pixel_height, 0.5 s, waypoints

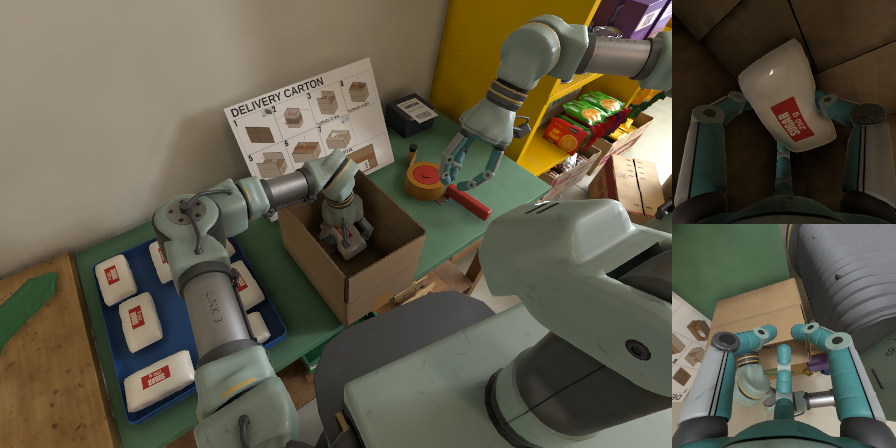R 216 476 491, -35 91 -24, -13 -30 -94, 20, tips 0 -18 146, 16 9 147, -15 9 147. L 15 697 540, 11 98 18, -81 19 -55, 66, tips 0 43 147, 33 -20 147, -35 -21 147. Base. Camera 733, -1 78 63, 100 2 0

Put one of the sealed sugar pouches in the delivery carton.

R454177258500500500500t500500500i500500500m500500500 L346230031500500500506t500504500i506498500m496498500 B500500500
